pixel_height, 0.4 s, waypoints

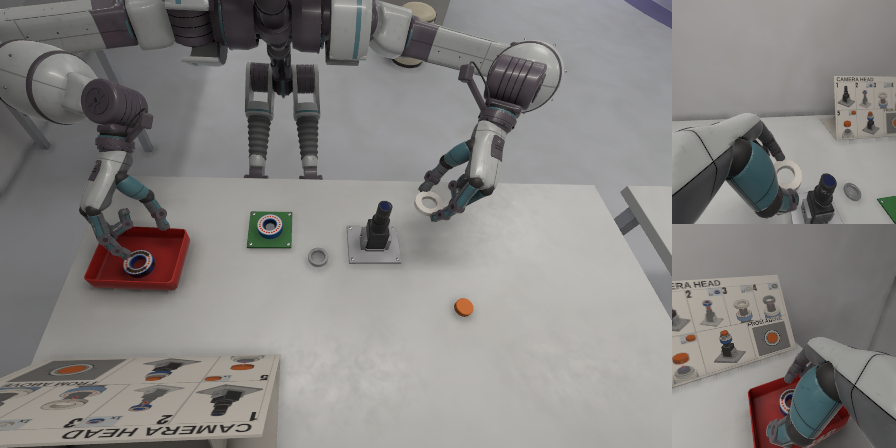R -338 635 382, 43 83 -36, -60 -3 -80, 44, tips 21 14 153, 21 101 155, 9 55 92. L 231 537 431, -54 83 -11, -16 3 99, 31, tips 22 -23 153, 22 -93 155, 9 -56 79. Camera 720, 6 83 56, 100 -8 0

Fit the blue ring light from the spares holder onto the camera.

R189224084500443498499t500501500i500500500 L432199182500500500485t502483497i502518497m500501501
